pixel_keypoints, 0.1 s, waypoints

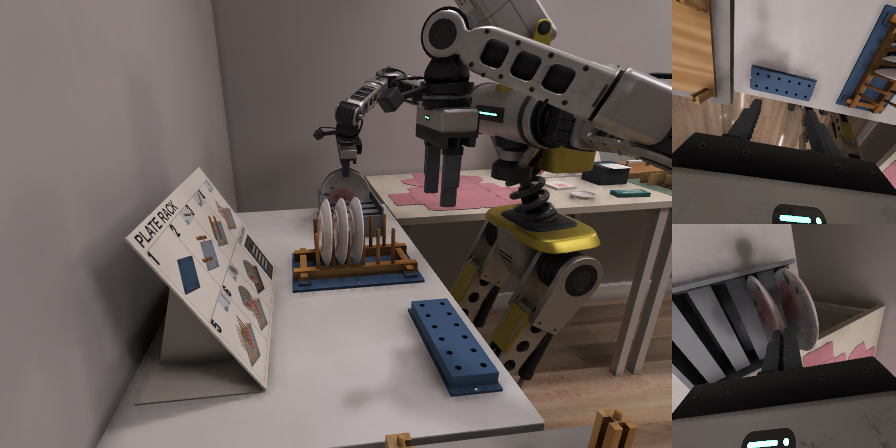R 30 -166 1255, -2 68 73, -11 -73 68, 3. L 152 -48 581, 2 94 35, -10 -35 93, 61. Base. Camera 447, -3 -94 -35

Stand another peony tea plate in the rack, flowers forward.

R510368495509417499508412494 L606325499593439500612463500 B500500500
